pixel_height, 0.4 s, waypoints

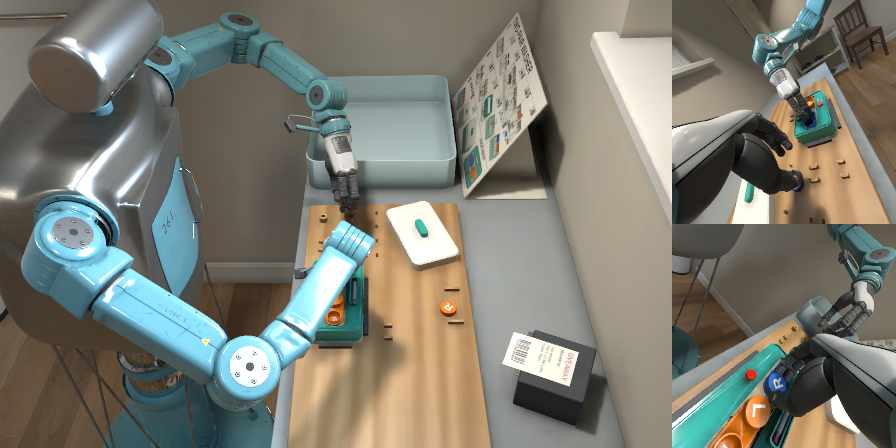R -47 987 903, 0 100 1, -11 -1 99, 22, tips 13 29 124, 23 67 125, 7 66 124. L -35 938 1081, -1 97 -24, -38 22 90, 33, tips 15 -23 125, 24 -71 125, 6 -71 125. Base. Camera 1067, -3 68 73, 100 5 0

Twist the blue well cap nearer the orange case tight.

R336279079500495500485t516537481i497480493m498483493 L341200129500500500501t500500500i500500500m500500500 B500500500
